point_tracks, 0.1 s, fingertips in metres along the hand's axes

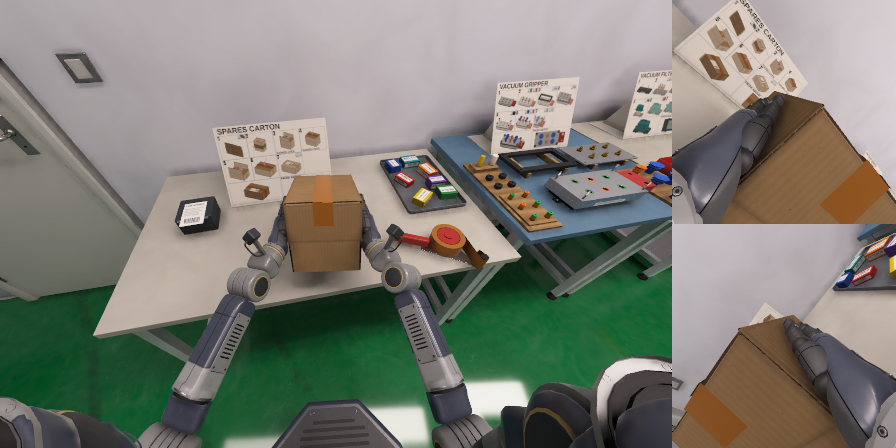R 3 -22 651, -91 -29 31, 42 -61 67, 30, tips 55 104 74, 27 144 97, 4 154 101, -17 145 97, -40 124 84. L -68 -20 652, 85 -35 38, 52 57 -64, 29, tips 55 -104 74, 26 -143 97, 4 -153 102, -18 -145 98, -40 -123 85. Base. Head -3 47. Camera 1425, 0 -68 -73
0: (378.4, 228.0, 0.614)
1: (332.1, 220.6, 0.634)
2: (339.7, 209.8, 0.668)
3 thumb: (0.055, 0.104, 0.074)
4 index: (0.027, 0.144, 0.097)
5 middle: (0.004, 0.154, 0.101)
6 ring: (-0.017, 0.145, 0.097)
7 little: (-0.040, 0.124, 0.084)
10: (267.9, 231.8, 0.606)
11: (314.3, 220.6, 0.636)
12: (306.2, 210.8, 0.667)
13 thumb: (0.055, -0.104, 0.074)
14 index: (0.026, -0.143, 0.097)
15 middle: (0.004, -0.153, 0.102)
16 ring: (-0.018, -0.145, 0.098)
17 little: (-0.040, -0.123, 0.085)
base: (0.000, 0.000, 0.000)
head: (-0.052, 0.820)

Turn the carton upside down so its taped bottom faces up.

0: (375.7, 232.6, 0.625)
1: (330.2, 224.7, 0.643)
2: (337.8, 212.9, 0.674)
3 thumb: (0.057, 0.103, 0.074)
4 index: (0.027, 0.143, 0.097)
5 middle: (0.004, 0.153, 0.102)
6 ring: (-0.018, 0.145, 0.097)
7 little: (-0.040, 0.125, 0.084)
10: (271.3, 236.3, 0.616)
11: (316.8, 224.4, 0.644)
12: (308.6, 213.5, 0.673)
13 thumb: (0.056, -0.104, 0.074)
14 index: (0.027, -0.142, 0.097)
15 middle: (0.004, -0.152, 0.103)
16 ring: (-0.018, -0.145, 0.097)
